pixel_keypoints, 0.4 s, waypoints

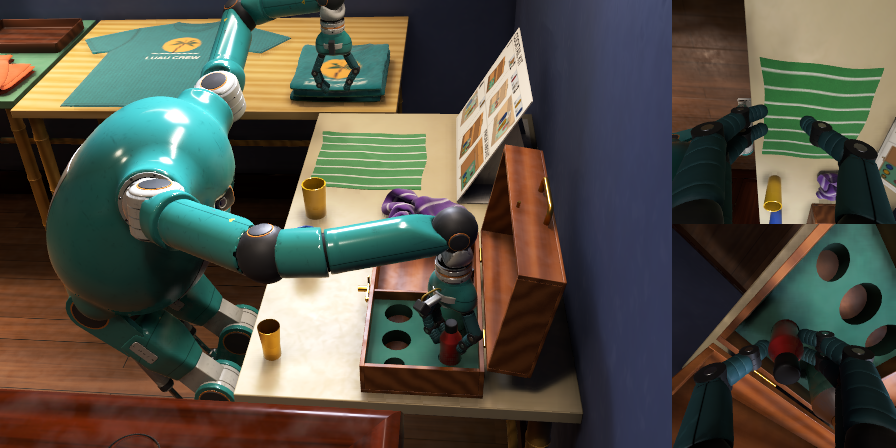R 199 199 1345, 6 81 58, -67 -39 63, 29, tips 0 -23 145, 12 23 146, -12 24 146. L 1 -354 1995, 6 82 57, 99 2 -14, 35, tips 0 27 145, 12 -26 146, -12 -26 146. Base. Camera 1825, -6 -82 -57

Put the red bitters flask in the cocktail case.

R615598504621684508606669501t500513496i500490497m500489497 L497226500511292500487292500t500500500i500500500m500500500
